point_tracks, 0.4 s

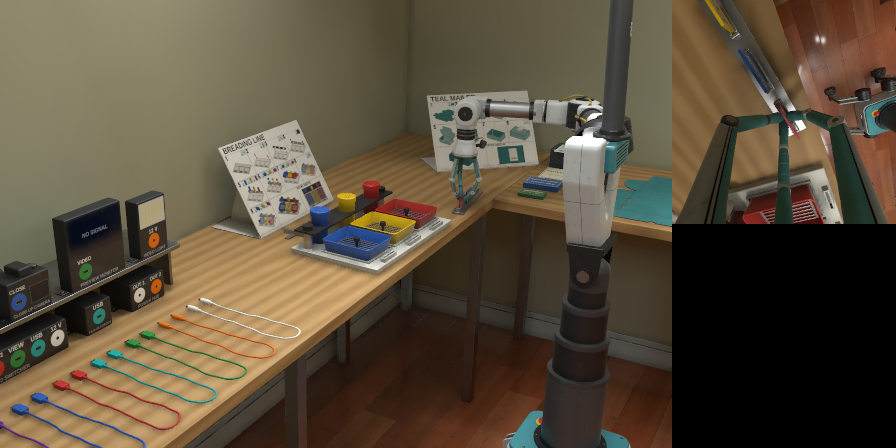R 419 -88 2772, 0 93 36, 10 36 -93, 0, tips 0 -5 199, 8 5 200, -5 2 199. Base. Camera 1794, 0 -93 -35
0: (463.2, 161.7, 2.730)
1: (460.4, 195.4, 2.782)
2: (461.9, 197.4, 2.763)
3: (0.000, -0.005, 0.199)
4: (0.008, 0.005, 0.200)
5: (-0.005, 0.002, 0.199)
base: (0.000, 0.000, 0.000)

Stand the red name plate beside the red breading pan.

0: (464.0, 153.9, 2.708)
1: (461.2, 188.1, 2.760)
2: (462.7, 190.1, 2.740)
3: (0.000, 0.004, 0.195)
4: (-0.007, -0.004, 0.193)
5: (0.007, -0.004, 0.193)
